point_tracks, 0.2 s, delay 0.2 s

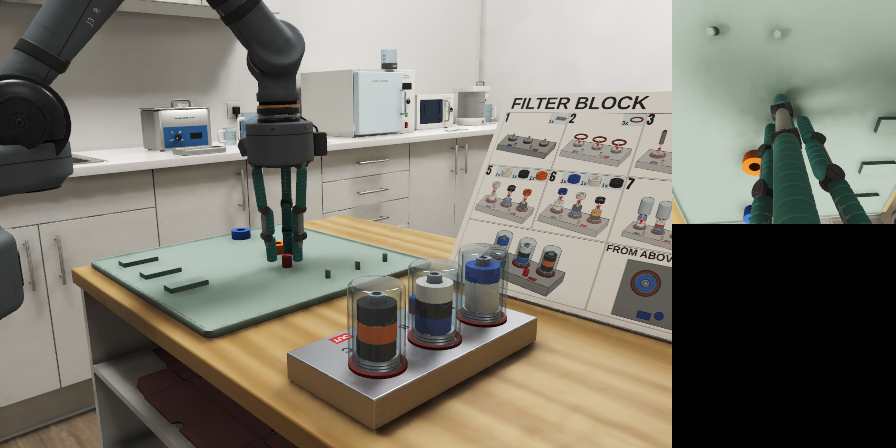R -79 41 878, 3 97 22, -8 22 -97, 30. Base. Camera 267, -2 -98 -22
0: (280.7, 173.0, 0.852)
1: (287.3, 245.1, 0.903)
2: (282.0, 253.8, 0.854)
base: (0.000, 0.000, 0.000)

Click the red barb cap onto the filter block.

0: (281.2, 180.7, 0.854)
1: (287.4, 252.1, 0.905)
2: (282.8, 261.2, 0.856)
